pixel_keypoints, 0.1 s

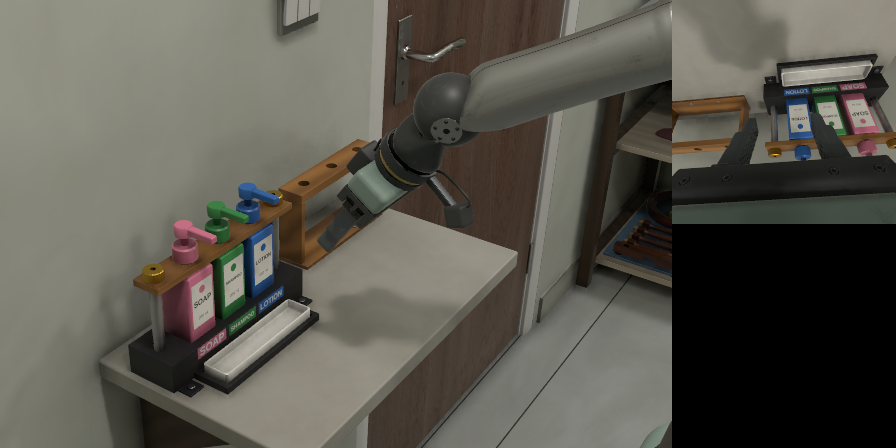R 11 5 1166, -48 55 68, -56 40 -73, 60. Camera 742, 2 -87 -50

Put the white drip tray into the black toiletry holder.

done
